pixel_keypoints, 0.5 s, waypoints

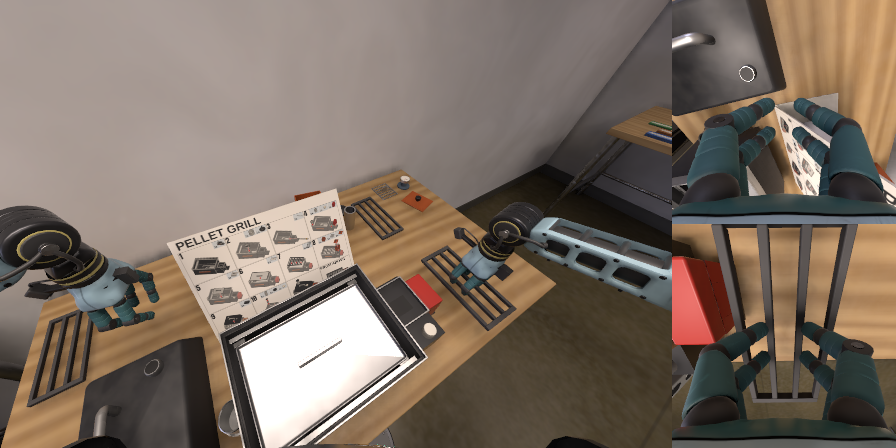R 338 149 597, 0 67 74, 87 -36 33, 33, tips 19 -23 131, 19 26 131, -19 26 131, -19 -24 131. L -389 167 457, 0 68 73, -25 -71 66, 19, tips 19 18 131, 19 -17 131, -19 -18 131, -19 18 131. Base. Head 0 47. Camera 665, 0 -68 -73

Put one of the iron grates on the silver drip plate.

R595551212569608260584594258t500521492i500468486m500468486r500531486 L258577500308608504301640496t500501500i500500501m500500500r500501500 B500500500
